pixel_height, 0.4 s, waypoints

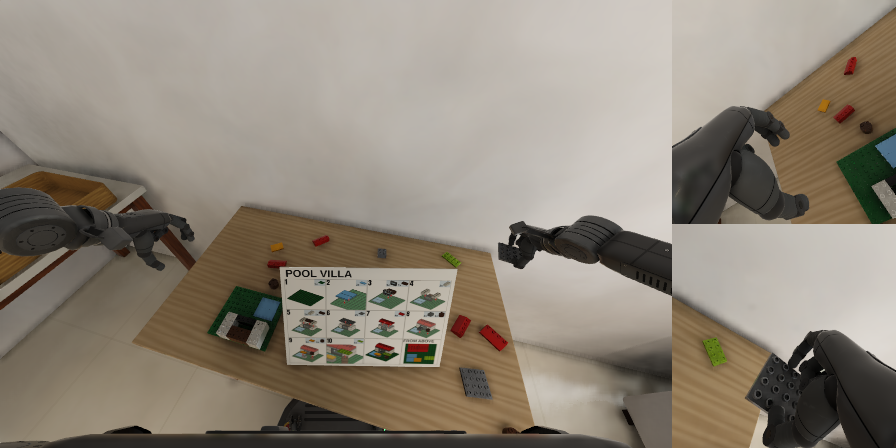R 501 527 372, 0 100 0, 34 0 94, 32, tips 17 16 108, 15 81 111, 6 45 62, -10 43 56, -22 42 51. L -368 411 302, 0 100 0, -26 0 -97, 68, tips 15 -5 124, 24 -89 126, 6 -88 125, -10 -40 66, -21 -39 60. Base. Head 0 47. Camera 725, 0 73 68, 100 0 0

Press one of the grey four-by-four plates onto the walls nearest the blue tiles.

R537226312500500500485t500511497i502486497m500500500r500500499l500500500 L173249313500500500499t500501500i500499500m500500500r500500500l499500499 B500500500
